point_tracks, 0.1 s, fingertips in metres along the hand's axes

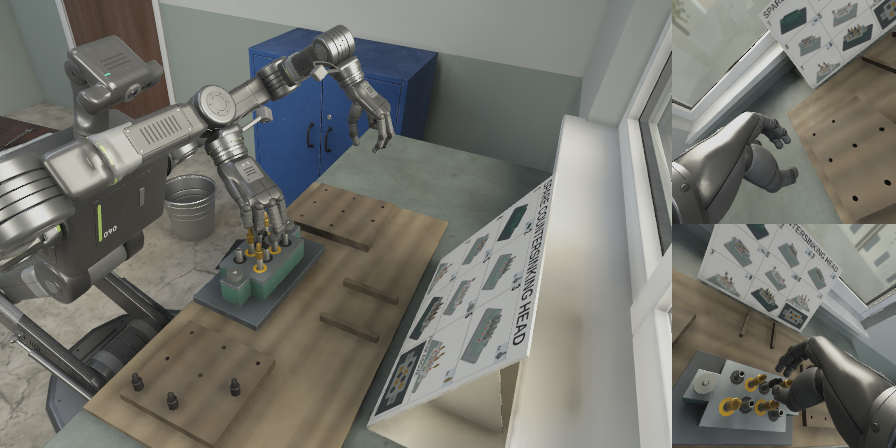R -125 12 802, -2 82 57, 74 39 -54, 19, tips 15 30 124, 24 63 125, 6 64 125, -10 40 63, -21 39 56. L 71 -186 1040, -5 80 60, -89 -31 34, 37, tips 15 -21 124, 24 -72 125, 6 -73 125, -10 -40 66, -21 -39 60. Base. Camera 633, 5 -80 -60
0: (259.6, 169.6, 0.734)
1: (257.5, 225.5, 0.812)
2: (271.9, 234.2, 0.791)
3 thumb: (0.015, 0.030, 0.124)
4 index: (0.024, 0.063, 0.125)
5 middle: (0.006, 0.064, 0.125)
6 ring: (-0.010, 0.040, 0.063)
7 little: (-0.021, 0.039, 0.056)
10: (371.2, 91.7, 0.968)
11: (354.9, 139.3, 1.049)
12: (377.3, 145.5, 1.030)
13 thumb: (0.015, -0.021, 0.124)
14 index: (0.024, -0.072, 0.125)
15 middle: (0.006, -0.073, 0.125)
16 ring: (-0.010, -0.040, 0.066)
17 little: (-0.021, -0.039, 0.060)
base: (0.000, 0.000, 0.000)

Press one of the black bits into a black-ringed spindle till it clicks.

0: (259.2, 169.3, 0.735)
1: (258.6, 226.1, 0.811)
2: (270.0, 233.0, 0.794)
3 thumb: (0.015, 0.034, 0.124)
4 index: (0.024, 0.059, 0.125)
5 middle: (0.006, 0.060, 0.125)
6 ring: (-0.010, 0.040, 0.066)
7 little: (-0.022, 0.039, 0.059)
10: (371.1, 91.7, 0.968)
11: (354.8, 139.3, 1.049)
12: (377.2, 145.5, 1.030)
13 thumb: (0.016, -0.021, 0.124)
14 index: (0.024, -0.072, 0.126)
15 middle: (0.005, -0.072, 0.125)
16 ring: (-0.010, -0.039, 0.066)
17 little: (-0.021, -0.039, 0.059)
